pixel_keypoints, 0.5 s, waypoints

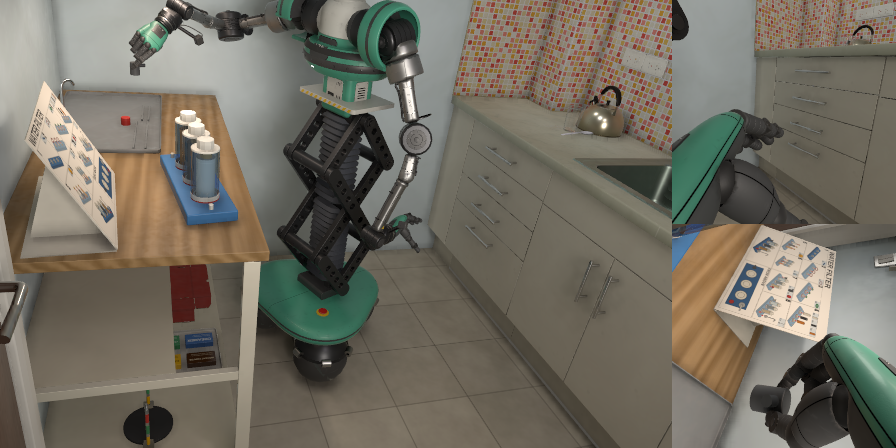R -597 -476 1657, -73 64 25, 11 47 -88, 10, tips 15 29 124, 15 64 125, 7 45 63, -10 42 56, -22 42 51. L 277 37 1888, 72 45 53, -11 83 -55, 96, tips 15 12 123, 21 -106 124, 4 -106 125, -13 -107 122, -28 -104 102. Base. Camera 1532, 12 -88 -47

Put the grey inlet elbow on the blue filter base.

R326218499301259496300262502t506540480i509458476m500500500r500500500l500500500 L557491500580536500580494500 B504589471
